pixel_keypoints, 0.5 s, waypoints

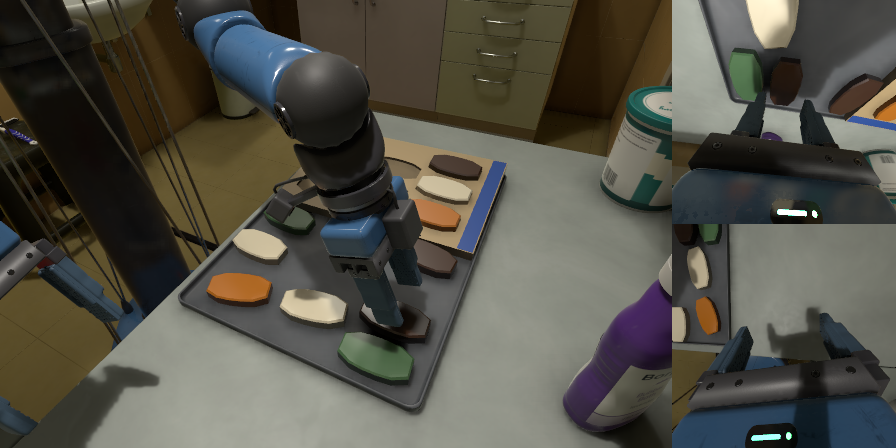R -231 115 353, 50 72 48, -28 66 -70, 94. L 67 76 452, 35 79 50, 47 -61 64, 49. Base. Camera 417, -6 -74 -67

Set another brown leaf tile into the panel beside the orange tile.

R115560500 L526504547570595541548662545 B500500500
